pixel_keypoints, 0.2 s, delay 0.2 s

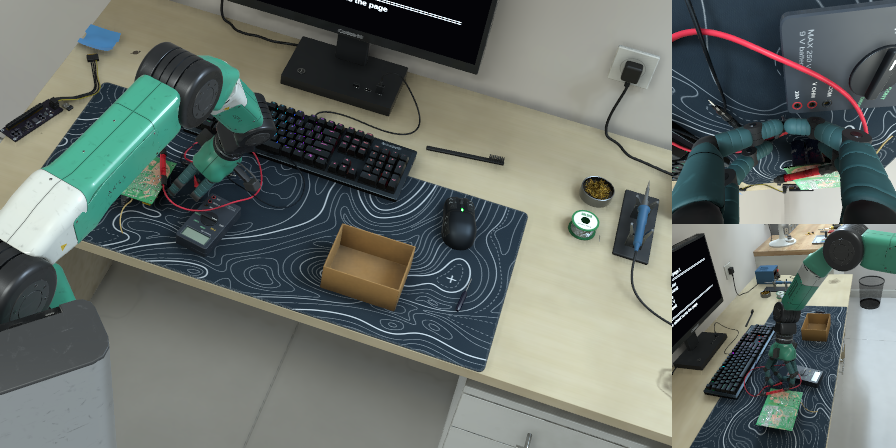R -260 -78 2101, -46 39 80, -53 60 -60, 0, tips 17 -8 131, 18 8 130, -18 49 147, -18 -22 146. Camera 1581, 11 -65 -75

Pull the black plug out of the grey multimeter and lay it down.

R385395500370425505353448495t501468510i500500501m500479484r500496485
